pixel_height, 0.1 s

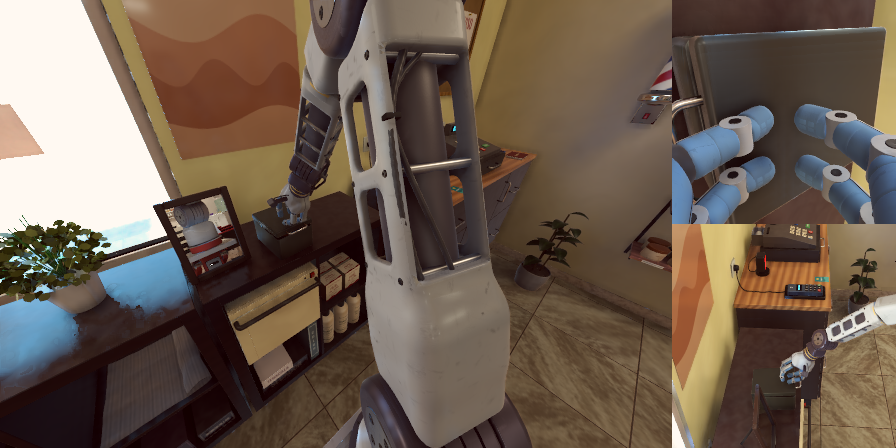R -158 383 638, -38 82 42, -54 -57 62, 12, tips 18 -14 147, 18 15 147, -18 15 147, -18 -14 146. Camera 519, 0 54 84, 100 0 0

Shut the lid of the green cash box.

R288219123500500500501t500499500i500500500m500499500r500500500
